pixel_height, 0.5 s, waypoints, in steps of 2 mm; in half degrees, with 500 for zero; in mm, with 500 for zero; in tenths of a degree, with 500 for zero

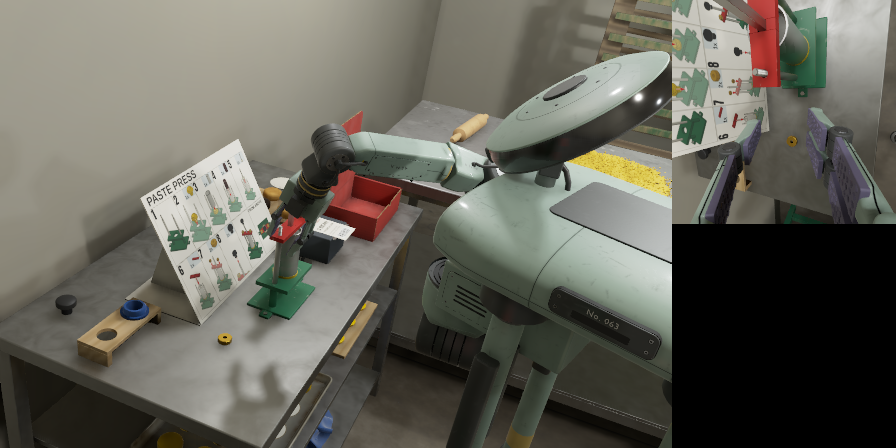R -18 643 1144, -28 92 27, 85 37 -38, 48. Base. Camera 1654, 6 46 88, 99 -13 0

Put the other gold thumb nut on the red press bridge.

R241270475495464489500 B500500500
